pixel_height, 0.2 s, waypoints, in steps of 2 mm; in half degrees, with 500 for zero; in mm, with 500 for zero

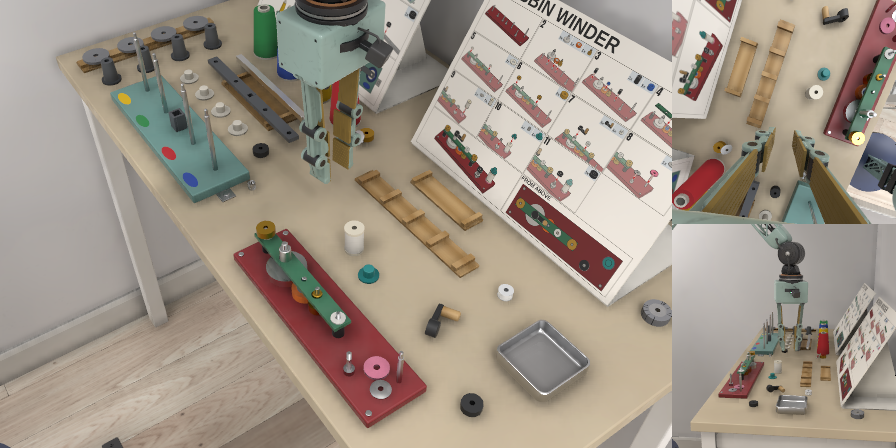R -14 698 829, -1 100 -1, -69 -2 -72, 35. Camera 1602, -1 71 70, 100 1 0

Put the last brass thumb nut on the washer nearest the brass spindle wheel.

R350145448502464498500
